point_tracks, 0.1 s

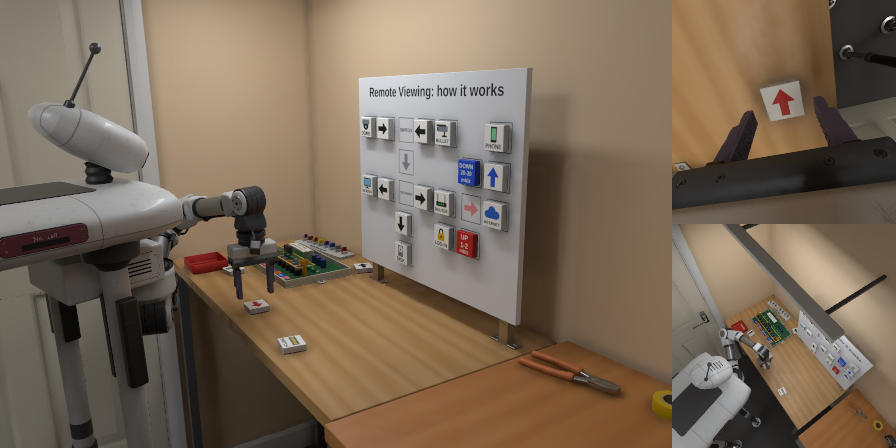R -197 163 1380, 3 97 24, -89 14 -44, 68. Base. Camera 523, -3 -97 -23
0: (250.8, 242.4, 1.351)
1: (271.1, 286.4, 1.399)
2: (236.9, 293.3, 1.360)
base: (0.000, 0.000, 0.000)

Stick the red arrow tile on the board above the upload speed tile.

0: (251.6, 248.2, 1.356)
1: (271.9, 291.8, 1.403)
2: (237.8, 298.8, 1.365)
